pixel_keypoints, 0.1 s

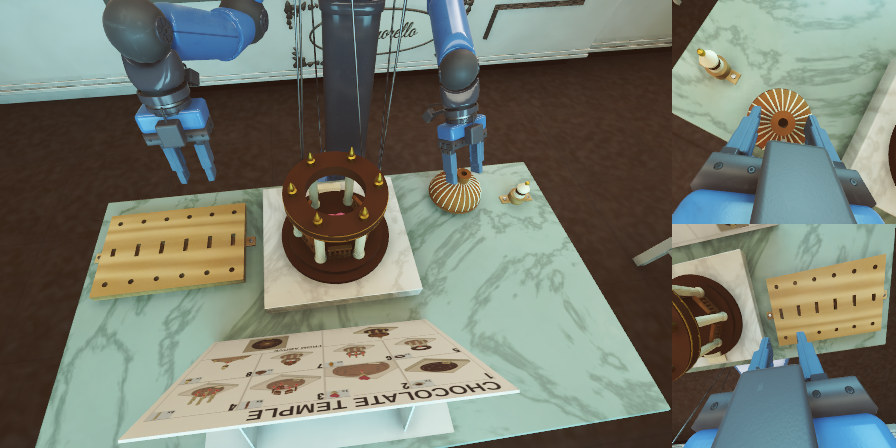R -246 -91 569, 3 70 71, -99 11 -7, 36. L 299 -120 750, 24 85 46, -89 39 -25, 63. Base. Camera 635, 1 -53 -85

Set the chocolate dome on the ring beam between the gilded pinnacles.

R326328513369422512337425512 L623346500 B500500500
